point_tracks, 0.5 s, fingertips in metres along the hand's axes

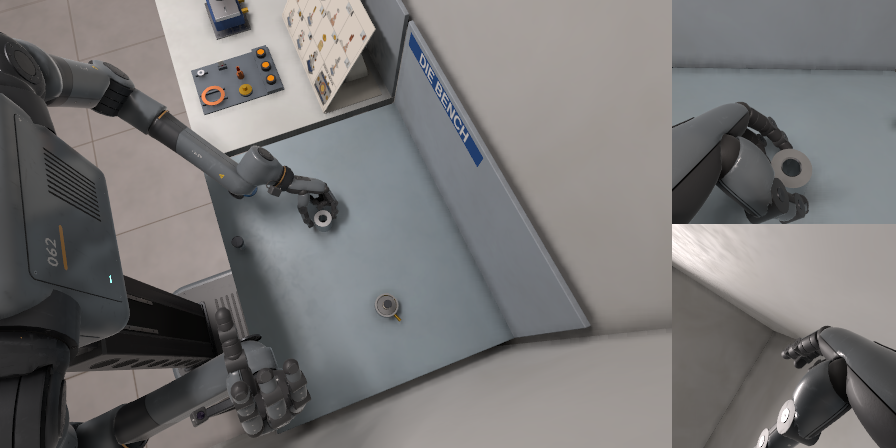R -98 125 384, -17 -89 -42, 47 31 -83, 96, tips 17 -13 122, 29 106 123, 6 107 125, -18 107 121. L -36 -19 1021, 26 82 51, -88 42 -21, 32, tips 17 -11 124, 26 -75 125, 6 -44 75, -13 -40 67. Camera 1772, -3 -34 -94
0: (266.4, 428.6, 0.435)
1: (223.7, 318.8, 0.432)
2: (253.9, 387.0, 0.336)
3 thumb: (0.017, -0.013, 0.122)
4 index: (0.029, 0.106, 0.123)
5 middle: (0.006, 0.107, 0.125)
6 ring: (-0.018, 0.107, 0.121)
10: (307.7, 175.8, 0.959)
11: (312.5, 219.8, 1.015)
12: (330.0, 211.6, 1.026)
13 thumb: (0.017, -0.011, 0.124)
14 index: (0.026, -0.075, 0.125)
15 middle: (0.006, -0.044, 0.075)
16 ring: (-0.013, -0.040, 0.067)

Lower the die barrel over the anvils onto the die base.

0: (266.2, 428.6, 0.435)
1: (223.5, 318.8, 0.432)
2: (253.6, 387.1, 0.336)
10: (307.5, 176.0, 0.959)
11: (316.1, 218.1, 1.018)
12: (326.2, 213.4, 1.024)
13 thumb: (0.018, -0.030, 0.122)
14 index: (0.025, -0.062, 0.122)
15 middle: (0.006, -0.044, 0.072)
16 ring: (-0.013, -0.040, 0.065)
